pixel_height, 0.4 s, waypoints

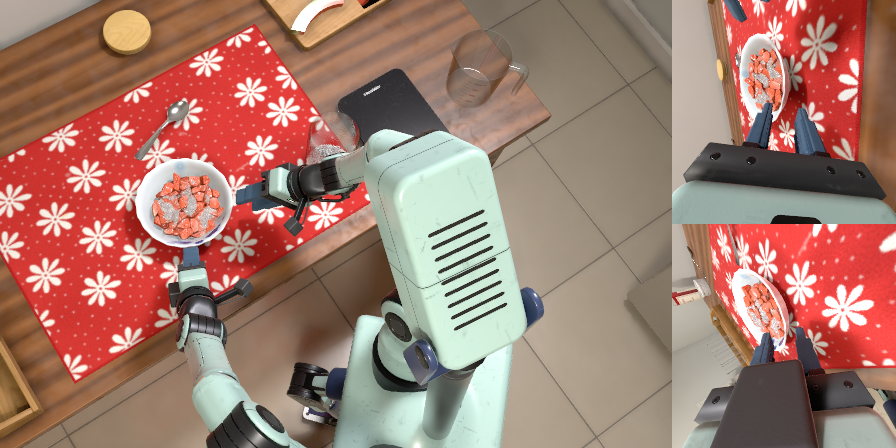R -36 1568 585, -72 70 2, 69 72 -1, 33. L -139 1571 458, -14 65 75, 12 76 -63, 33. Camera 1658, 8 94 32, 100 -8 0

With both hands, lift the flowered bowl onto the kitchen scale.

R228204049 L190244048500500500500
